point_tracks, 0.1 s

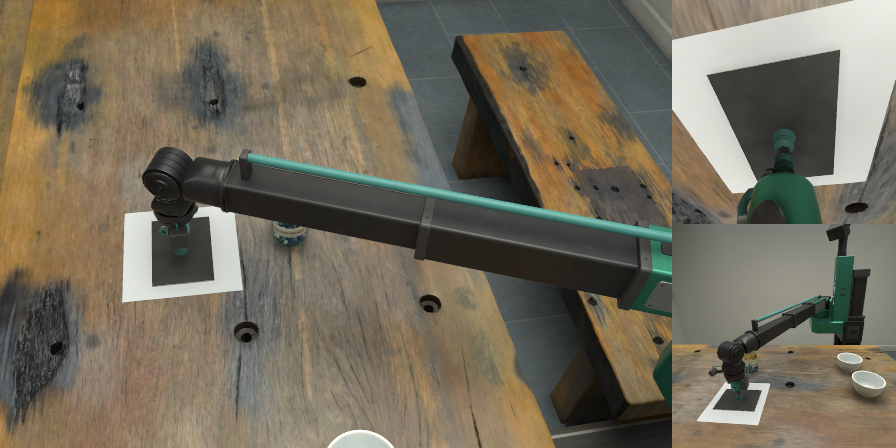R -276 48 1232, -7 66 75, 97 -14 21, 40. Camera 977, 7 -66 -75
0: (173.0, 204.4, 1.142)
1: (162.8, 252.4, 1.225)
2: (196.9, 247.5, 1.238)

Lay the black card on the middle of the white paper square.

0: (177.8, 201.9, 1.136)
1: (163.3, 248.9, 1.219)
2: (197.7, 245.1, 1.234)
